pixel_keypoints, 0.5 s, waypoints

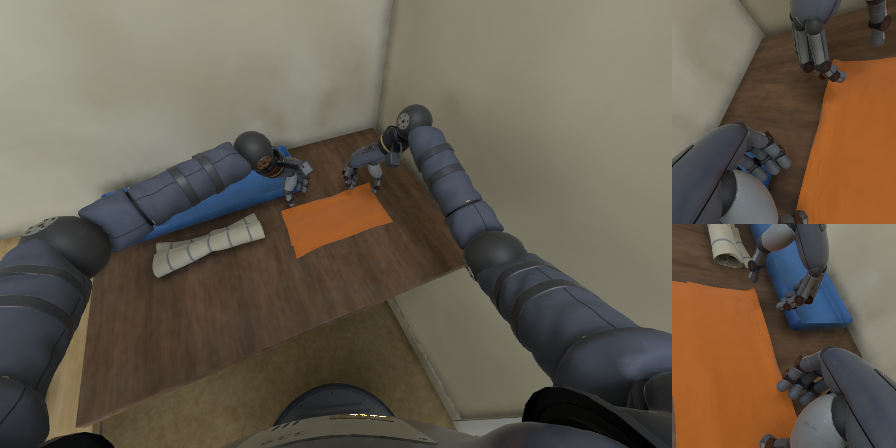R 73 -100 744, 6 64 77, -93 -24 27, 46, tips 15 16 124, 21 77 125, 4 77 125, -12 78 122, -28 79 109. L -103 -77 729, 0 66 75, -39 69 -61, 46, tips 15 -16 124, 21 -77 125, 4 -78 125, -12 -78 122, -28 -79 109. Base. Head -5 53. Camera 605, 0 -60 -80

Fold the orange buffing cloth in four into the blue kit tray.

R529410453536461481515467448t500500500i500500500m500500500r500500500l500500500 L464402494459462515478449488t500500500i500500499m500500500r500500500l500500500 B500500500
